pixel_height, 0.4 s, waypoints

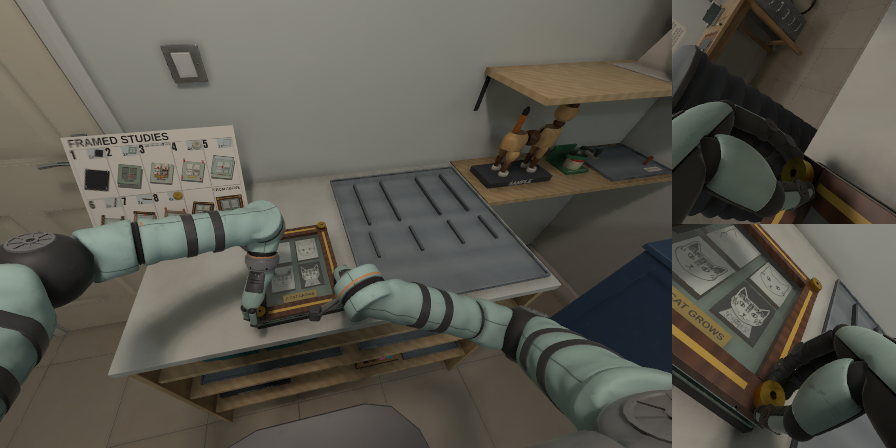R 19 534 291, -1 100 -1, -14 0 99, 16, tips 14 24 104, 20 54 106, 5 52 105. L -158 535 250, 1 100 0, 13 0 99, 16, tips 14 -24 105, 21 -53 106, 5 -53 105. Base. Head -12 42. Camera 591, 1 72 69, 100 -1 0

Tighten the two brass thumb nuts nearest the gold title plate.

R340294057501516499485t502516495i498490497m500493497 L259310056500516501485t501481493i497512496m500507497 B500500500
